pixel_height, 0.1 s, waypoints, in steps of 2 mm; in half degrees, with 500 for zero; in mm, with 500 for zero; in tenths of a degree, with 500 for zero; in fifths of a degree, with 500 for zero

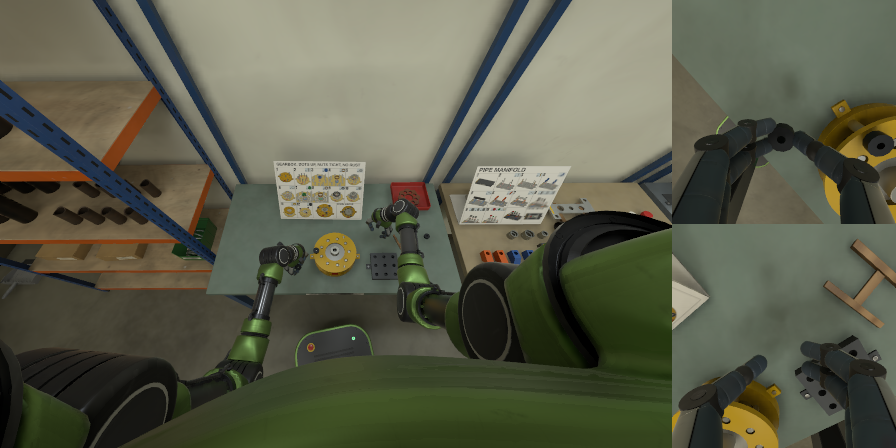R 190 909 481, -1 100 -1, 86 0 -51, 34, tips 0 -26 145, 12 25 146, -12 25 147. L -160 912 316, -3 100 -2, 65 4 76, 16, tips 0 16 144, 12 -17 146, -12 -17 146. Base. Head -11 60. Camera 1828, 0 87 50, 100 0 0

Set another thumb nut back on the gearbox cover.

R377230459500500499499t500500499i500500500m500500500 L316264459501497498485t500470484i500528486m500528486 B500500500 E502500
